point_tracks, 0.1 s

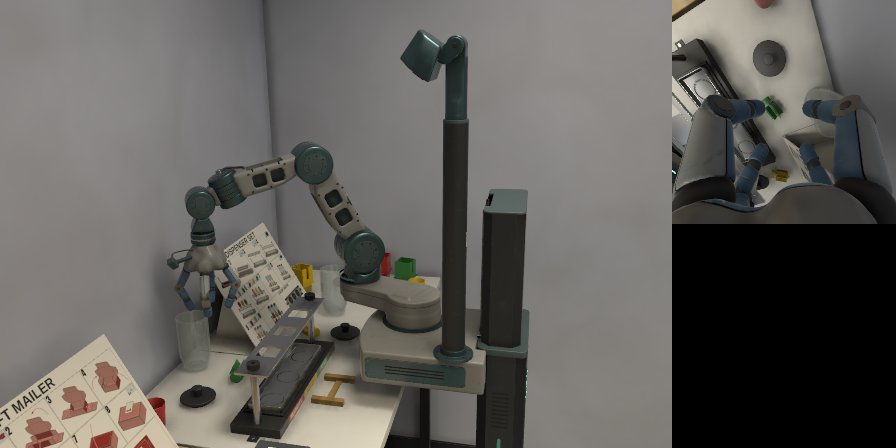R -319 199 1646, 4 96 27, -9 -27 96, 73, tips 0 -46 158, 46 0 157, 0 46 158, -46 0 157. Base. Camera 851, -4 -96 -28
0: (204.1, 256.9, 1.613)
1: (206.8, 309.4, 1.602)
2: (210.1, 295.1, 1.691)
3: (0.000, -0.046, 0.158)
4: (0.046, 0.000, 0.157)
5: (0.000, 0.046, 0.158)
6: (-0.046, 0.000, 0.157)
base: (0.000, 0.000, 0.000)

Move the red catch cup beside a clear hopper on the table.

0: (195.5, 263.9, 1.587)
1: (203.8, 316.5, 1.578)
2: (196.7, 303.0, 1.662)
3: (0.000, -0.046, 0.157)
